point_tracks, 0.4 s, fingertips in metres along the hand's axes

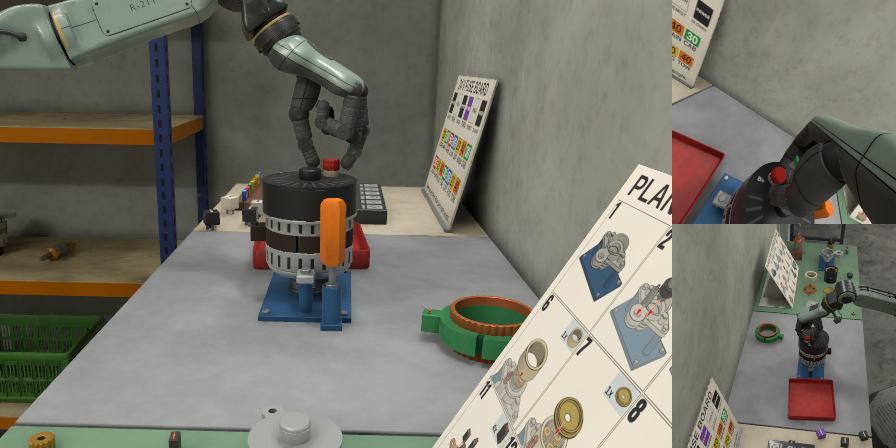R -7 -93 880, -2 97 25, 99 5 -11, 15, tips 20 31 148, 21 78 149, 8 52 80, -13 50 71. Base. Camera 323, 2 -97 -25
0: (331.6, 66.9, 0.850)
1: (317.5, 155.6, 0.882)
2: (342.7, 156.5, 0.878)
3 thumb: (0.020, 0.031, 0.148)
4 index: (0.021, 0.078, 0.149)
5 middle: (0.008, 0.052, 0.080)
6 ring: (-0.013, 0.050, 0.071)
base: (0.000, 0.000, 0.000)

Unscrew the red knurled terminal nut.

0: (331.9, 67.1, 0.851)
1: (321.0, 154.9, 0.891)
2: (340.7, 157.5, 0.870)
3 thumb: (0.020, 0.032, 0.149)
4 index: (0.020, 0.079, 0.150)
5 middle: (0.008, 0.052, 0.086)
6 ring: (-0.013, 0.048, 0.079)
